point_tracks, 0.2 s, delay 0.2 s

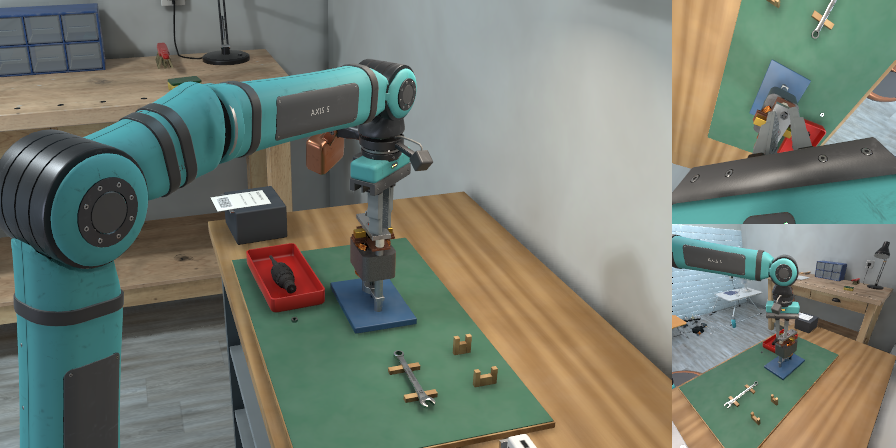R 72 -1 1256, 1 90 43, -57 36 -74, 17. Camera 728, -1 -90 -43
0: (380.4, 153.2, 1.205)
1: (384.9, 218.4, 1.270)
2: (373.1, 226.5, 1.243)

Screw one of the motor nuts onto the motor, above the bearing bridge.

0: (380.1, 153.5, 1.205)
1: (378.1, 220.1, 1.266)
2: (379.4, 225.3, 1.248)
